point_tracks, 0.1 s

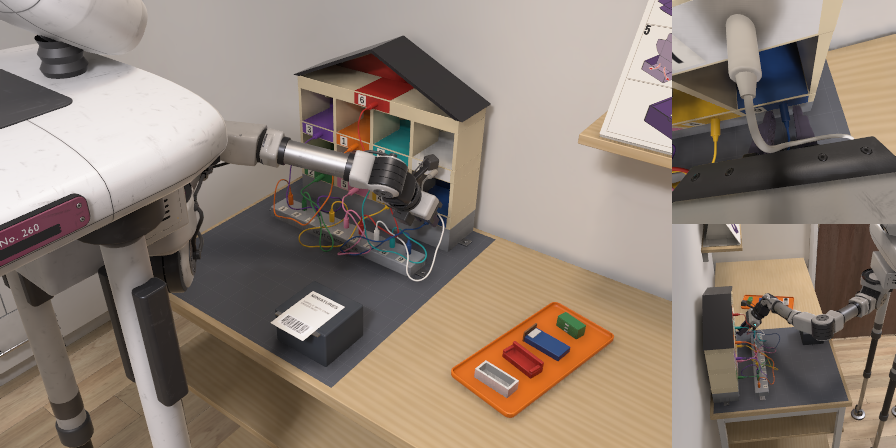R 194 -12 1481, 44 34 83, 77 33 -54, 26. Base. Camera 865, -2 -85 -53
0: (406.0, 196.3, 1.381)
1: (416.8, 213.8, 1.494)
2: (434.7, 220.8, 1.469)
base: (0.000, 0.000, 0.000)

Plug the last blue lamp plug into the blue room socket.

0: (404.4, 195.1, 1.374)
1: (415.3, 212.8, 1.487)
2: (433.4, 219.8, 1.462)
